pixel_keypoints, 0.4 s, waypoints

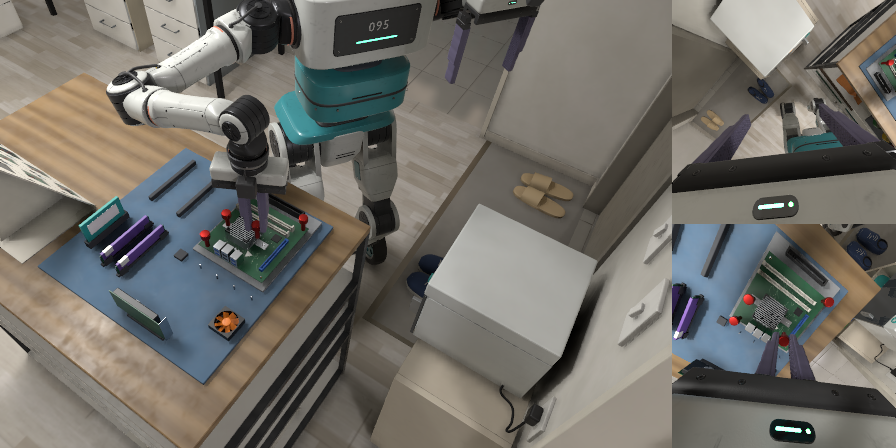R -157 -1 977, -5 62 78, 99 10 -1, 18. L 293 -313 1007, -6 62 78, -92 26 -28, 128. Base. Camera 903, 6 -62 -78

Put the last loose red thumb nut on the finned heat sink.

R421439527420502521429498528 L661184500 B500500500
